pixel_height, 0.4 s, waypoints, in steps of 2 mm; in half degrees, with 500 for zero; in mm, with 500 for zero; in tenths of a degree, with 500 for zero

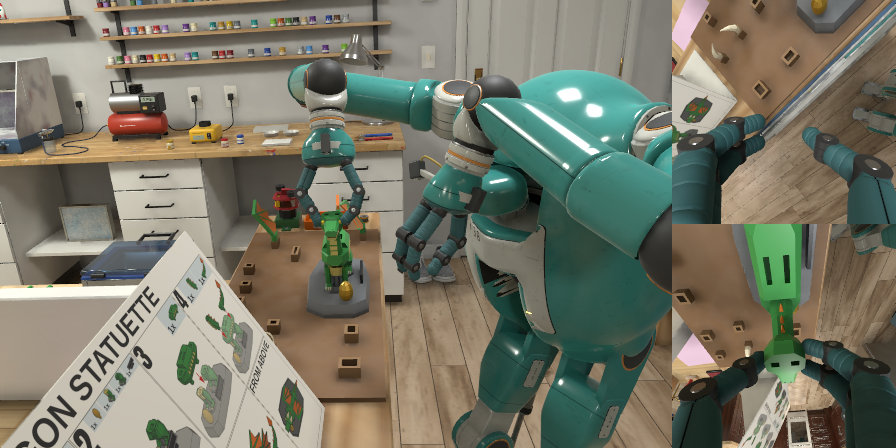R -25 314 856, -1 91 -41, 100 -3 -7, 30, tips 0 -23 145, 12 25 146, -12 23 146. L 104 331 686, -38 93 -4, 73 32 61, 36, tips 0 27 145, 12 -26 147, -12 -26 147. Base. Camera 1372, -2 36 93, 100 5 0

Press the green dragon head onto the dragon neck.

R331220526501500500485t500528488i500477492m500478492 L422265521500500500501t500500500i500500500m500500500 B500500500
